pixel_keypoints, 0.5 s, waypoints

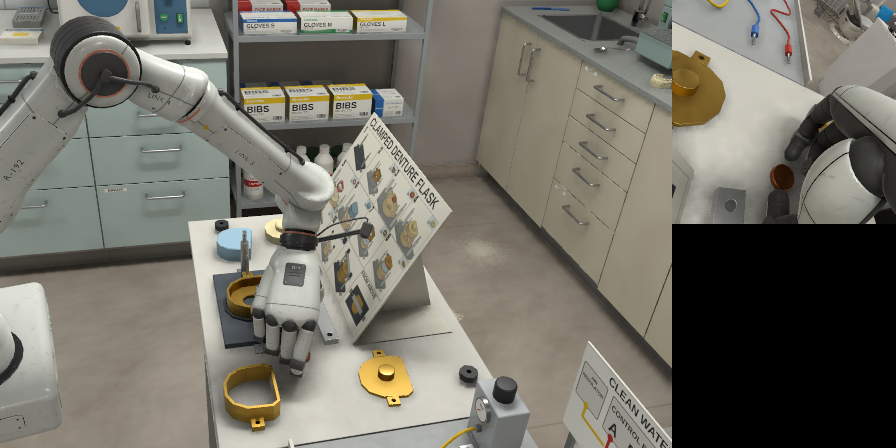R -62 234 1195, -7 87 50, -9 49 -87, 22, tips 24 36 155, 24 97 156, 9 62 105, -14 57 94, -31 55 85. Base. Camera 824, 6 -85 -52

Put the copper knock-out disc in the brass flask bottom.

R466613498465688495462707502t501507500i500495500m500500500r500500500l500500500 B500500500
